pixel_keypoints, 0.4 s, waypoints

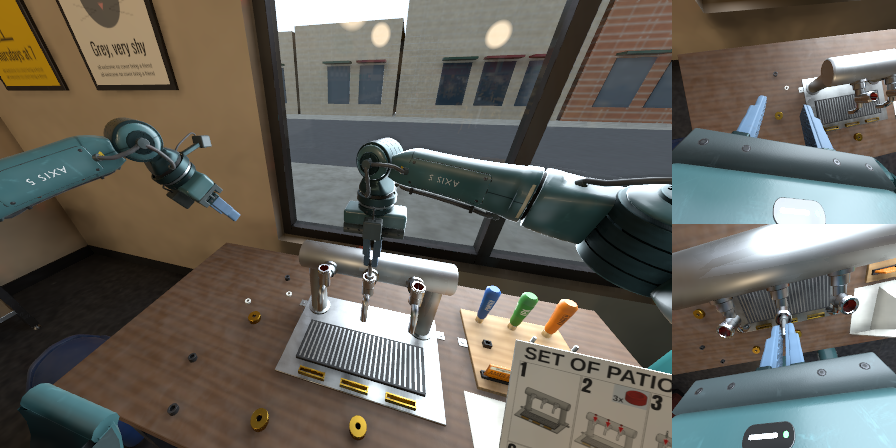R 74 75 472, 1 87 50, 97 12 -23, 6. L -257 -30 526, 32 51 80, 79 32 -52, 48. Base. Head 15 30. Camera 605, 0 -86 -51

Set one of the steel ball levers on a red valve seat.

R538485518529558514538561517 B500500500
